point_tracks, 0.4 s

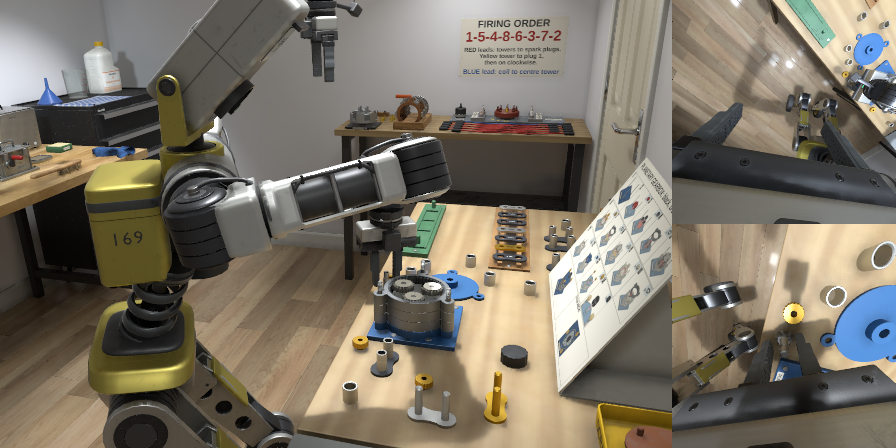R 101 110 1177, 3 94 35, 97 -10 20, 32. L -29 -337 1307, 3 94 35, 24 33 -91, 110. Base. Camera 1366, -3 -94 -35
0: (385.1, 221.5, 1.135)
1: (372.7, 278.9, 1.172)
2: (397.2, 275.7, 1.182)
10: (320.1, 15.9, 1.265)
11: (328.7, 75.6, 1.247)
12: (316.1, 70.0, 1.366)
base: (0.000, 0.000, 0.000)

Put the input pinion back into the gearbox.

0: (385.1, 221.5, 1.135)
1: (375.6, 278.5, 1.173)
2: (394.4, 276.1, 1.181)
